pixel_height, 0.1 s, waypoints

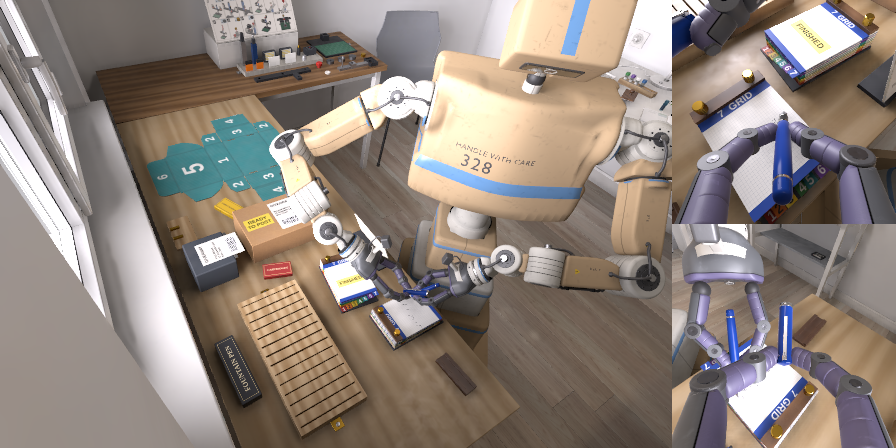R 214 763 523, 80 49 -33, -32 -11 -94, 6, tips 0 -11 145, 0 11 146. L 265 833 565, -72 69 7, 12 3 99, 5, tips 0 11 146, 0 -11 146. Base. Camera 914, 5 72 69, 100 -7 0

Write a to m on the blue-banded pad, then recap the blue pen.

R404290151500501501494t500526485i500462475 L419294075500500500495t500472484i500539474 B500500500
